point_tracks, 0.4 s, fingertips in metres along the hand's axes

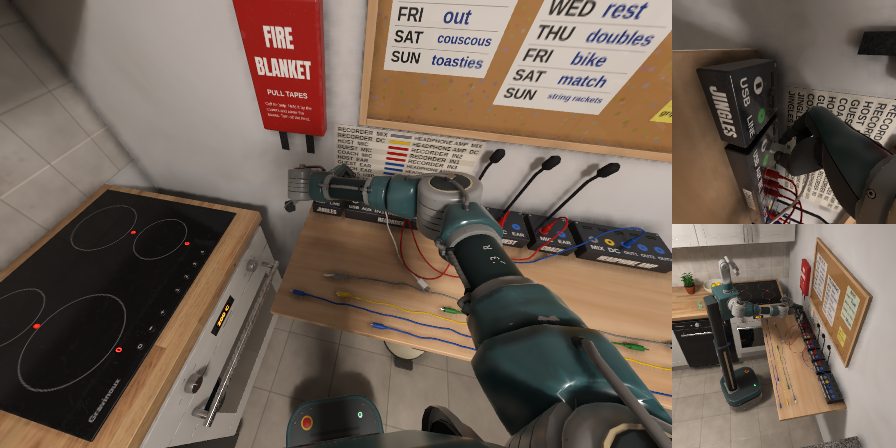R 55 -95 755, 77 37 52, -5 -78 63, 2, tips 14 35 124, 16 60 125, 7 45 63, -10 43 56, -22 42 51. Base. Head -7 52. Camera 1536, 0 -62 -79
0: (321.8, 173.6, 0.693)
1: (353.2, 194.6, 0.748)
2: (352.5, 189.7, 0.762)
3 thumb: (0.014, 0.035, 0.124)
4 index: (0.016, 0.060, 0.125)
5 middle: (0.007, 0.045, 0.063)
6 ring: (-0.010, 0.043, 0.056)
7 little: (-0.022, 0.042, 0.051)
base: (0.000, 0.000, 0.000)
head: (-0.121, 0.900)

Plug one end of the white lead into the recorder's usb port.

0: (322.0, 171.4, 0.701)
1: (352.5, 194.8, 0.751)
2: (353.2, 189.9, 0.762)
3 thumb: (0.020, 0.066, 0.111)
4 index: (0.021, 0.031, 0.111)
5 middle: (0.007, 0.045, 0.062)
6 ring: (-0.010, 0.043, 0.055)
7 little: (-0.022, 0.042, 0.050)
